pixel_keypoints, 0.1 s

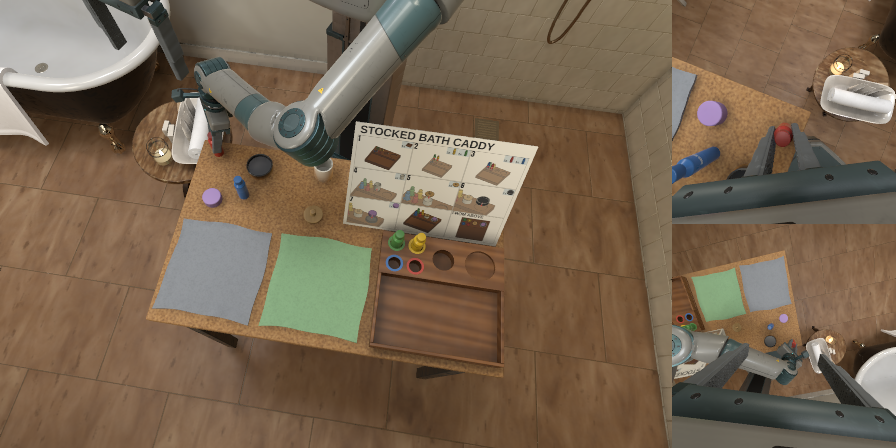R -328 -295 721, -1 38 92, -87 -46 17, 128. L -347 -230 1183, -24 45 86, -36 -86 35, 29. Base. Camera 1858, 2 -38 -92

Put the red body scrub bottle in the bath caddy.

R281156500347272500281224500 L377327474377367472378375480
